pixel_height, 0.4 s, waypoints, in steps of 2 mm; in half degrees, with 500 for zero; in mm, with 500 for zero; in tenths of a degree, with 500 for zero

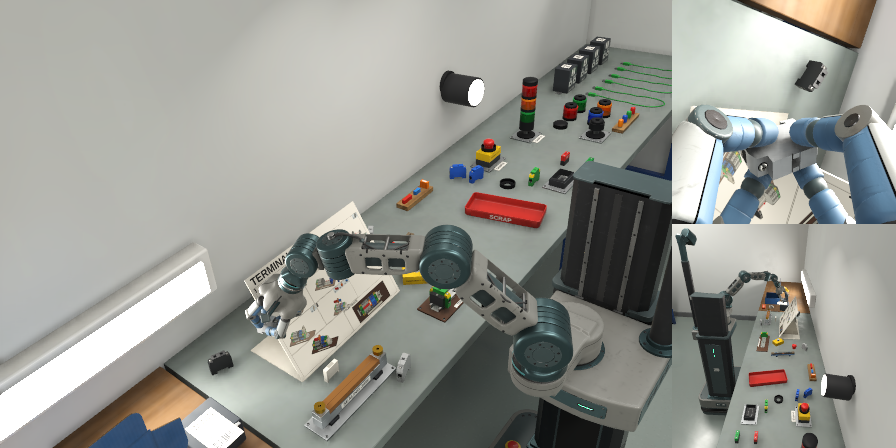R -254 1005 1097, -46 87 20, -27 -35 89, 21, tips 0 -20 155, 20 0 156, 0 20 156, -20 0 156. Base. Camera 2015, -5 56 83, 100 9 0

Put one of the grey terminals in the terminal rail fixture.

R299263562499506500485t500518490i472500483m500472483r528500483 B500500500
